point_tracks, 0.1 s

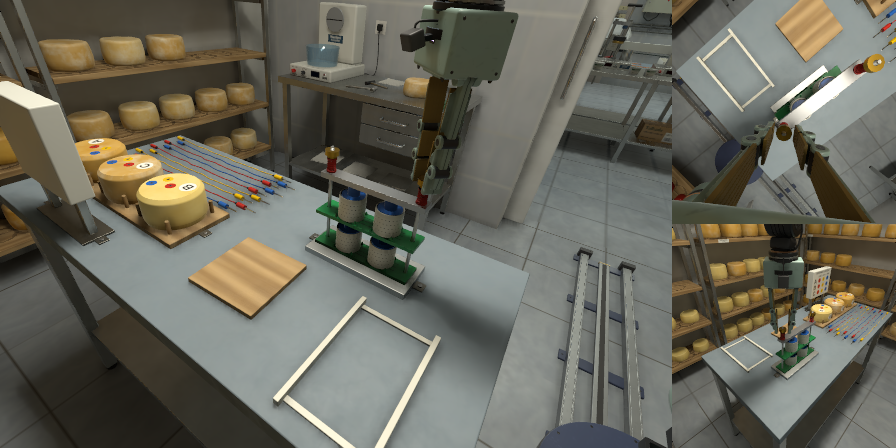R 158 -86 579, -6 82 56, -16 -57 81, 38. Base. Camera 496, 6 -82 -56
0: (444.2, 101.2, 0.512)
1: (433.8, 180.9, 0.556)
2: (421.0, 165.7, 0.603)
base: (0.000, 0.000, 0.000)

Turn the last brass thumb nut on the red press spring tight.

0: (444.2, 101.2, 0.512)
1: (439.2, 180.3, 0.559)
2: (415.8, 166.4, 0.600)
